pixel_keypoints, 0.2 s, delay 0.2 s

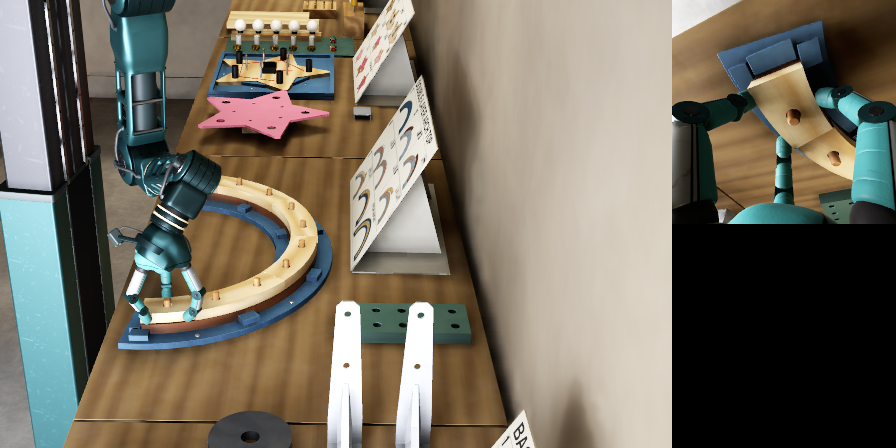R -288 144 1666, -2 89 45, 78 -27 57, 64, tips 0 -39 152, 38 22 152, -33 19 152. Base. Camera 1788, 2 -89 -45

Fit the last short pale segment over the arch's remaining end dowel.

R327535501309639500354615502t500497500i502501500m497501500 B500500500
